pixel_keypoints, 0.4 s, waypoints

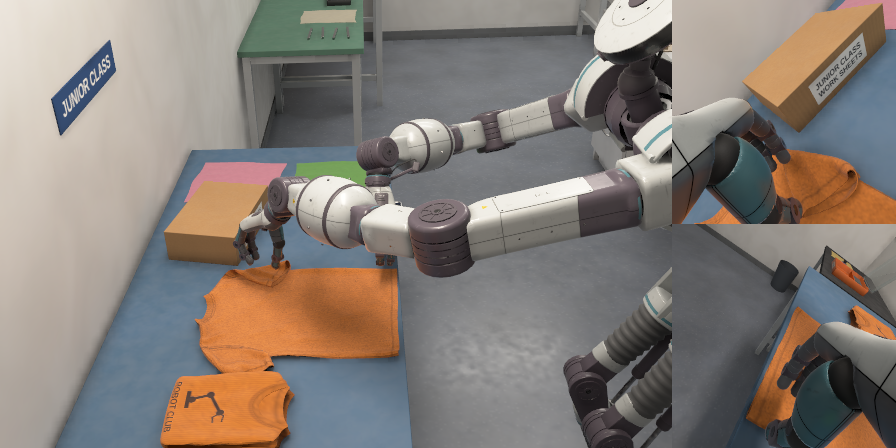R 129 72 1891, 4 86 51, -6 51 -86, 42, tips 22 26 154, 30 89 155, 5 90 155. L -181 86 1861, 4 86 51, 85 23 -47, 46, tips 21 -25 153, 30 -91 155, 6 -91 155. Base. Camera 1892, -4 -86 -51

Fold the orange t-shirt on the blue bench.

R548490505549542503548559507t500501500i500500500m500499500 L423502509440569507417558509t500500500i500500500m500500500 B500500500
